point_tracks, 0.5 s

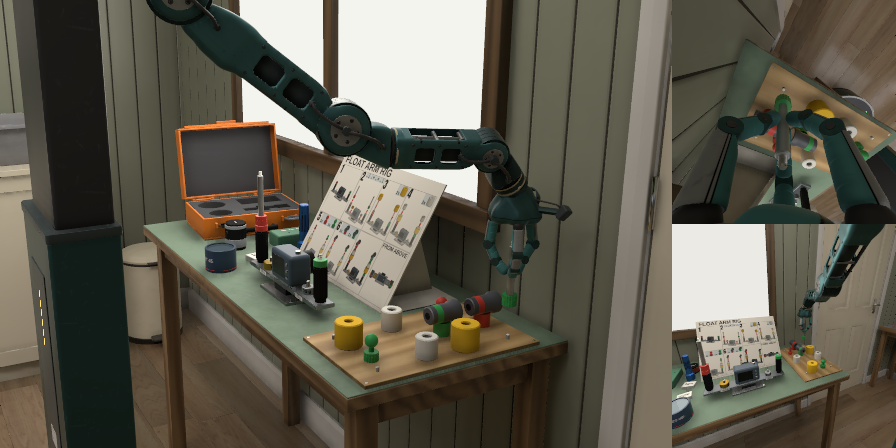R 330 83 1531, 0 96 27, -88 13 -46, 9, tips 0 -14 152, 10 6 152, -11 6 152. Base. Camera 635, 0 -96 -27
0: (514.1, 205.3, 1.499)
1: (516.5, 266.1, 1.537)
2: (504.4, 268.4, 1.524)
3: (0.000, -0.014, 0.152)
4: (0.010, 0.006, 0.152)
5: (-0.011, 0.006, 0.152)
base: (0.000, 0.000, 0.000)

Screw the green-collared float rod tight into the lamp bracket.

0: (515.5, 179.5, 1.486)
1: (515.9, 241.8, 1.522)
2: (507.6, 243.3, 1.513)
3: (0.000, -0.006, 0.148)
4: (-0.001, -0.001, 0.146)
5: (-0.001, 0.001, 0.146)
base: (0.000, 0.000, -0.001)
